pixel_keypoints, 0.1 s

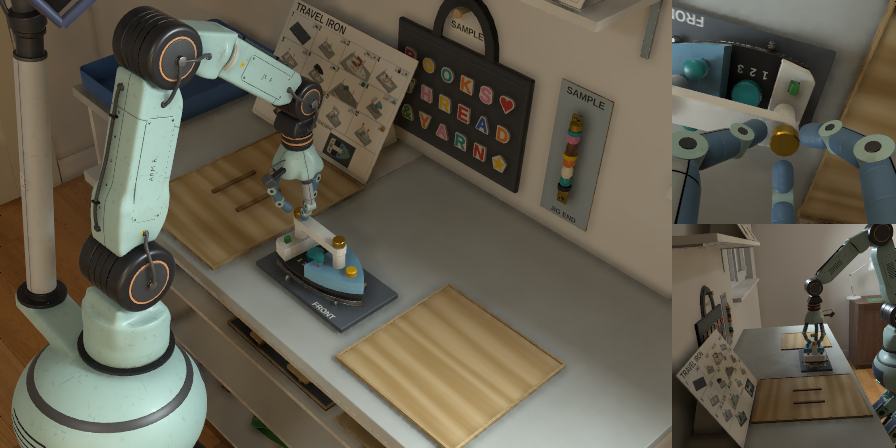R -72 -33 1837, 0 79 62, -43 -56 71, 31, tips 0 -23 146, 17 13 146, -23 12 146. Base. Camera 1261, 0 -78 -62

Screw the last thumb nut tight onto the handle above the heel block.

R461394499468483497456459500t500500500i505500501m501500500 B500500500
